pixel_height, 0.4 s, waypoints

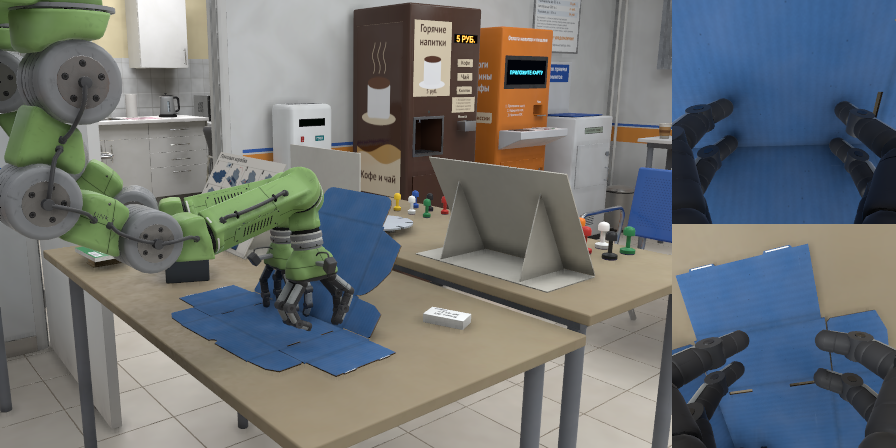R -33 451 1159, 13 99 -10, -85 6 -52, 50, tips 18 -34 134, 18 32 131, -18 33 132, -18 -46 147. L -112 493 1384, 1 100 0, -62 0 79, 86, tips 19 51 147, 18 -51 147, -18 -51 146, -18 52 147. Base. Camera 510, 0 22 98, 100 0 0

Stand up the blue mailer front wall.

R264328047511512501497t500503496i500500499m500498498r500501499 L284306014500500501499t500500500i500501500m500500500r500499500 B500500500
